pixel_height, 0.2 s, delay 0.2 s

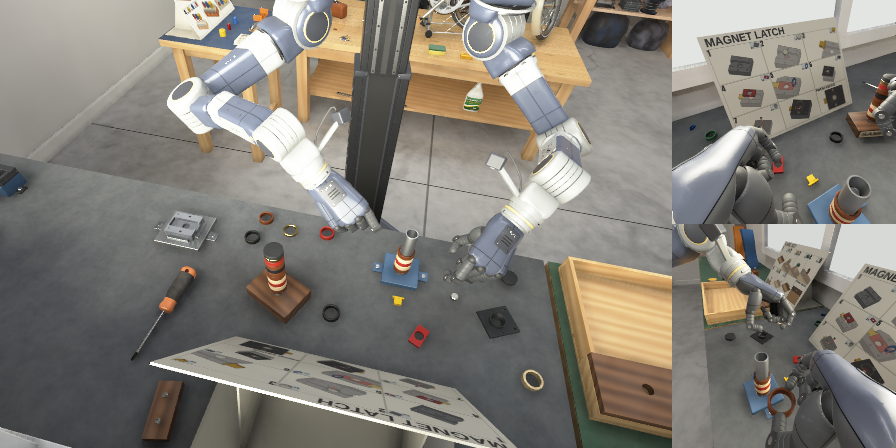R 84 551 491, 43 86 29, 55 1 -84, 18, tips 17 23 107, 17 69 108, 6 45 63, -10 42 56, -22 42 51. L 235 570 400, -48 86 20, 38 0 93, 26, tips 17 -18 106, 16 -75 108, 6 -43 74, -10 -40 66, -21 -39 60. Base. Camera 703, 4 76 65, 100 -5 0

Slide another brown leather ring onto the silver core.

R408221171500500500485t500505498i501495498m500499501r500500500l501500501 L446263133500500500499t500500500i500500500m500500500r500500499l500500500 B500500500
